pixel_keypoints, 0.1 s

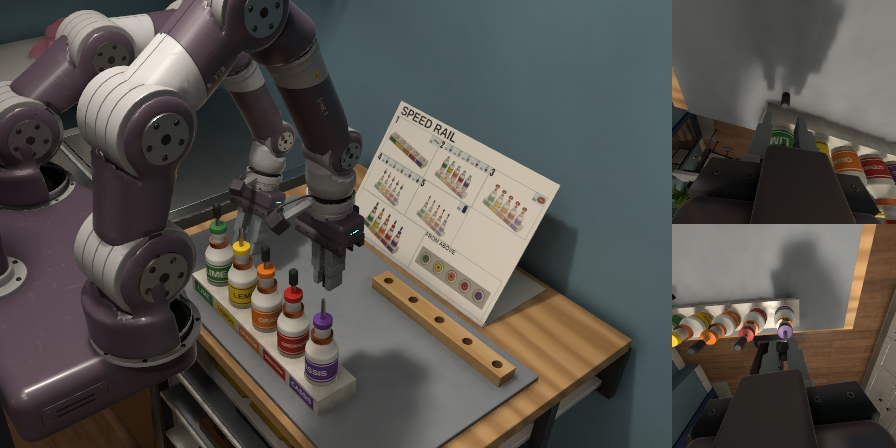R -12 79 1122, -3 82 57, 71 42 -57, 14. L -174 39 1457, -26 91 31, 77 39 -50, 32. Base. Camera 1806, 4 -82 -57

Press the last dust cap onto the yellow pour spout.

R493479500486573496496581503 L425450507421542506402527506 B500500500
